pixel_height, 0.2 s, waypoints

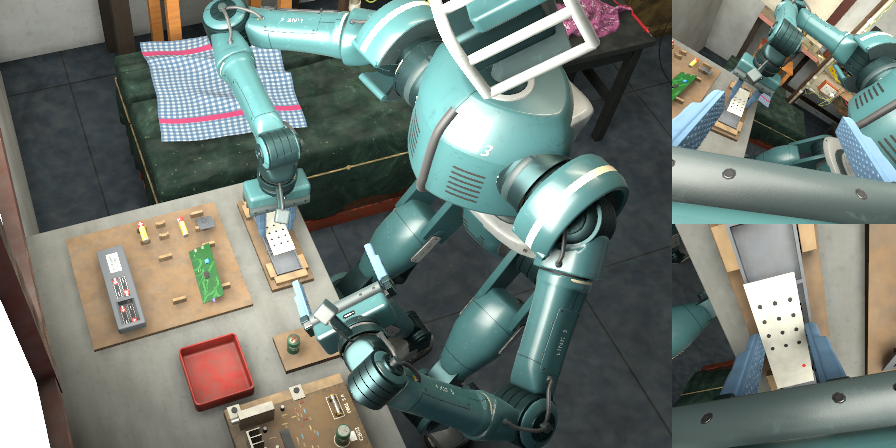R -22 1332 986, -1 100 -2, -93 -2 -36, 41. L 74 1111 742, -25 20 95, 86 -40 31, 110. Base. Camera 1358, 5 80 60, 100 -7 0

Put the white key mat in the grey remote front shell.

R276225025501500498497 L334271247 B500500500
